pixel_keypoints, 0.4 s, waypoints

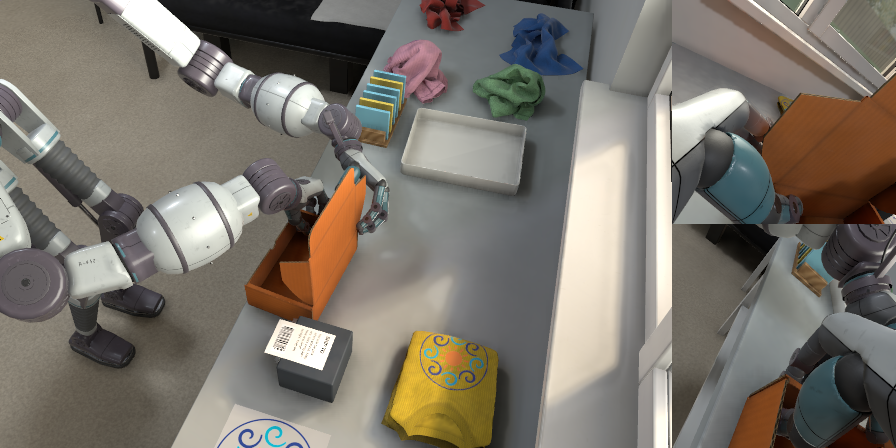R -58 1 1420, 15 70 70, 48 -67 57, 4, tips 22 44 152, 29 67 153, 6 70 153. L 34 -8 1347, -36 89 -28, -92 -29 26, 30, tips 21 -33 153, 30 -83 155, 6 -84 155. Base. Camera 1830, 0 -66 -75

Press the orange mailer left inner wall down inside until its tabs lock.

R460453489470509498477493498t500498500i501502500m500502500 L537423497503487499532502495t500510500i500489500m500490500 B500500500
